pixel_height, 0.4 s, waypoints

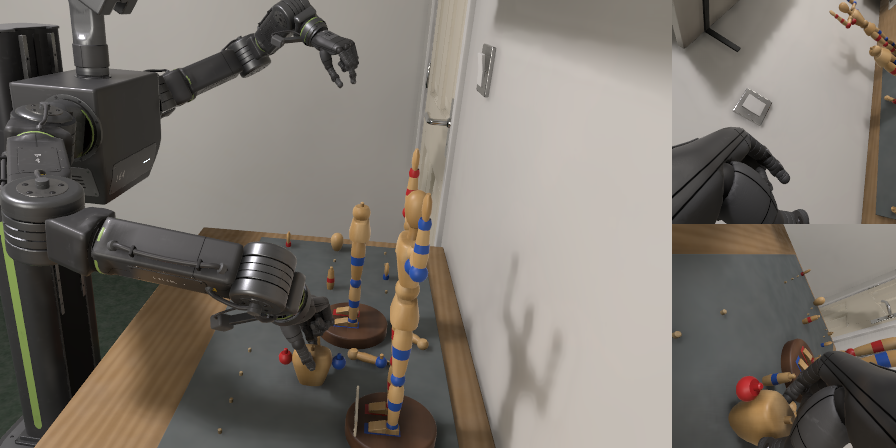R -6 480 679, 37 93 -3, 7 0 100, 19, tips 13 17 104, 12 59 105, 6 37 58, -8 34 52, -17 33 47. L 32 167 1243, 42 91 -5, -63 33 70, 17, tips 13 -19 104, 12 -60 105, 6 -37 62, -8 -33 55, -18 -33 50. Base. Camera 538, 2 38 93, 100 -6 0

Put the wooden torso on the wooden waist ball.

R312332092500500500485t501519495i503482495m500500496r500500497l500500498 L345080371500500500499t500499500i500500500m500500500l500500500 B500500500
